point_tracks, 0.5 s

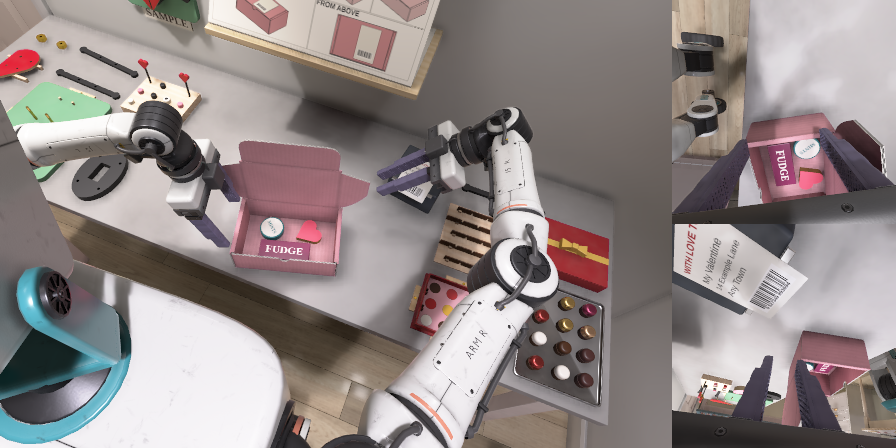R 102 -89 830, -75 27 60, -7 87 -49, 30. L -218 -10 792, 16 50 85, 7 -87 49, 94. Base. Camera 1601, 7 -49 -87
0: (434.9, 159.7, 0.757)
1: (383.6, 171.2, 0.842)
2: (383.2, 190.8, 0.818)
10: (199.3, 183.1, 0.689)
11: (232.1, 194.2, 0.820)
12: (220.3, 243.4, 0.764)
base: (0.000, 0.000, 0.000)

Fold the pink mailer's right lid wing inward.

0: (421.9, 162.4, 0.753)
1: (371.6, 170.1, 0.842)
2: (370.7, 197.7, 0.808)
10: (205.7, 193.9, 0.718)
11: (236.5, 203.1, 0.848)
12: (225.3, 251.1, 0.792)
